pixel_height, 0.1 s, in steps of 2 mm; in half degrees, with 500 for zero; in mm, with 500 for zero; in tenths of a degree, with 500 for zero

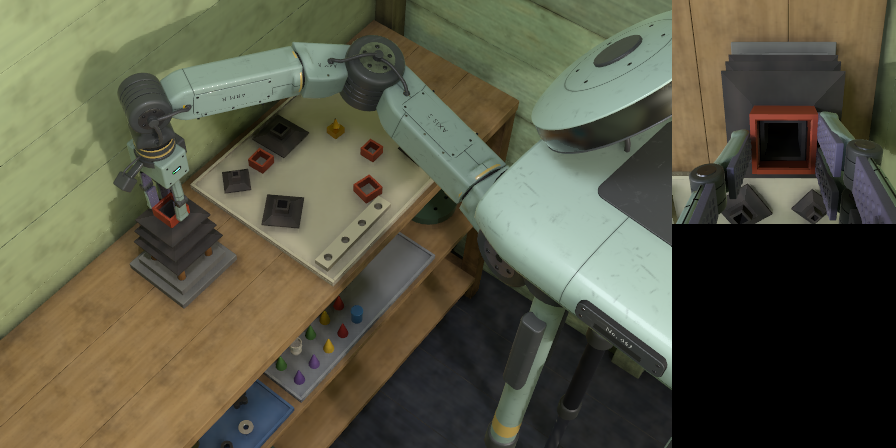R -292 1311 991, 0 100 0, -77 0 64, 43. Base. Camera 2247, -1 81 58, 100 1 0

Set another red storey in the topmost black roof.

R169202468500500500512 B500500500
